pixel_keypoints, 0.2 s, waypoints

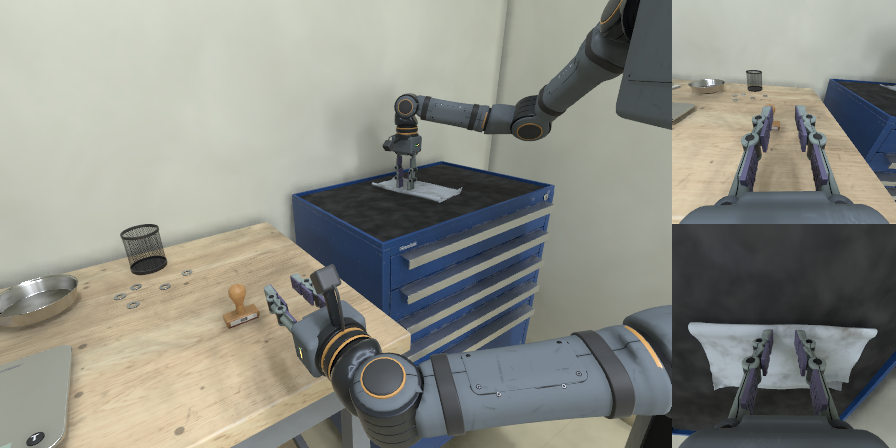R 216 -129 1122, 5 92 39, -68 -26 69, 29. L -71 98 522, -53 -30 79, 84 -32 44, 30. Camera 416, -5 -92 -38

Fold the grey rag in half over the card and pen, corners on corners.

R569383503 L493667500
